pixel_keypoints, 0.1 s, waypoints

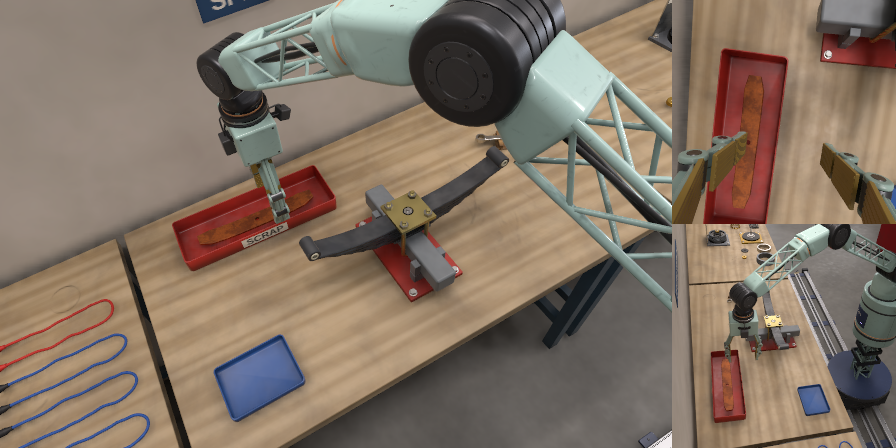R -147 -63 1077, 9 60 79, 43 69 -58, 110. Base. Camera 960, -9 -60 -79

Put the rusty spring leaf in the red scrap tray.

done
